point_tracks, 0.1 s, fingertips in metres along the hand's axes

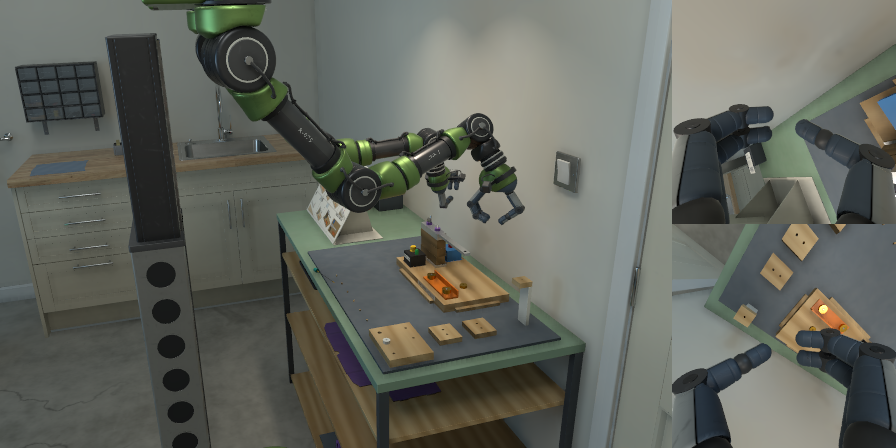R 394 -3 1457, 0 93 37, -87 -19 46, 24, tips 0 -21 129, 12 20 130, -12 20 131. L 381 -98 1889, 52 36 77, -26 93 -27, 22, tips 0 20 129, 12 -19 131, -12 -19 131. Base. Camera 778, -3 -94 -34
0: (497.2, 176.0, 1.413)
1: (500.8, 223.4, 1.447)
2: (483.5, 220.2, 1.467)
3 thumb: (0.000, -0.021, 0.129)
4 index: (0.012, 0.020, 0.130)
5 middle: (-0.012, 0.020, 0.131)
10: (437.8, 177.2, 1.796)
11: (450.6, 198.8, 1.883)
12: (453.2, 187.0, 1.894)
13 thumb: (0.000, 0.020, 0.129)
14 index: (0.012, -0.019, 0.131)
15 middle: (-0.012, -0.019, 0.131)
base: (0.000, 0.000, 0.000)

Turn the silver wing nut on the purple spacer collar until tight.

0: (497.2, 176.0, 1.413)
1: (500.8, 223.5, 1.447)
2: (483.5, 220.2, 1.467)
10: (437.7, 177.7, 1.795)
11: (446.3, 201.0, 1.885)
12: (445.6, 189.9, 1.904)
13 thumb: (0.000, 0.020, 0.130)
14 index: (0.012, -0.018, 0.130)
